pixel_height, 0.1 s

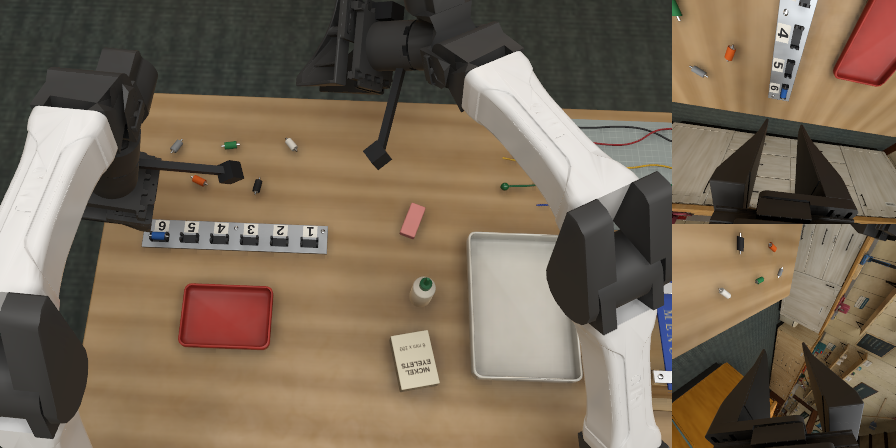R -18 727 480, -80 50 32, -59 -74 -31, 46. L -230 787 328, -28 96 -1, -4 -2 -100, 40. Camera 889, 1 93 37, 100 -1 0

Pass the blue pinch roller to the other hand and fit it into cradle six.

done
